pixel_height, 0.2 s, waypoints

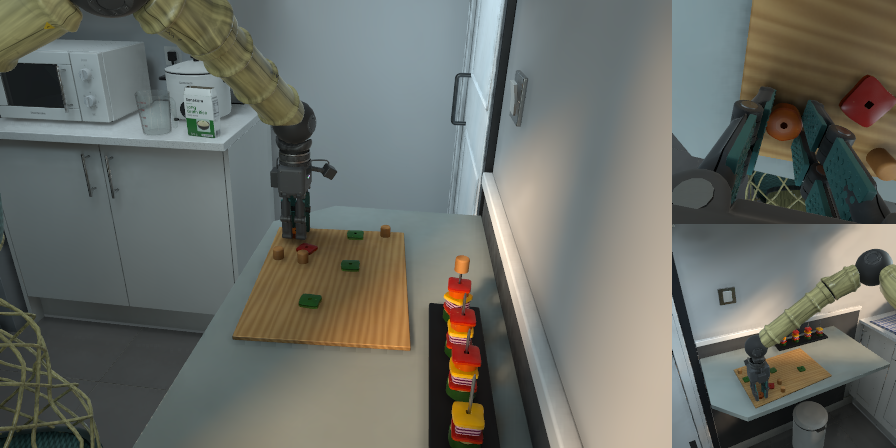R -82 495 1028, -1 100 0, -16 0 -99, 27. Camera 525, 0 43 90, 100 -1 0

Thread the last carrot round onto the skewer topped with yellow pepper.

R297210073501498500498
